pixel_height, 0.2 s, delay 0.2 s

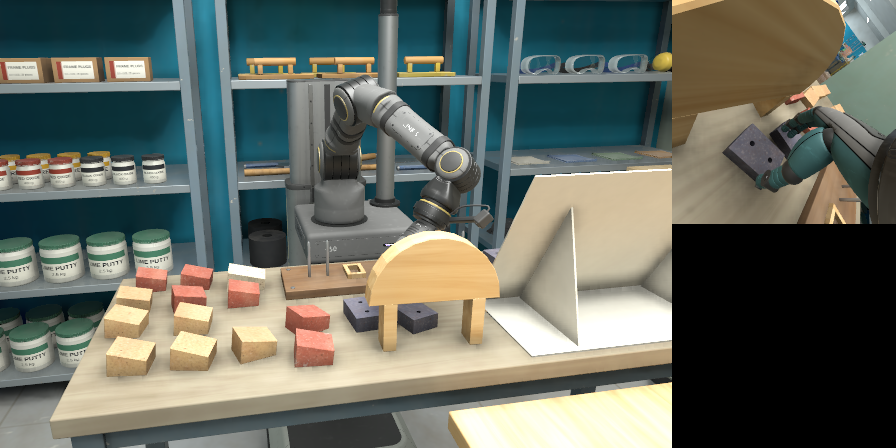R 118 366 800, 0 100 0, -87 0 -50, 68, tips 13 -1 104, 18 80 105, 3 80 105. Base. Camera 423, 0 30 95, 100 1 0

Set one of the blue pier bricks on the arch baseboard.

R408290054500500501496t500503500i500498500m500497500 B500500500
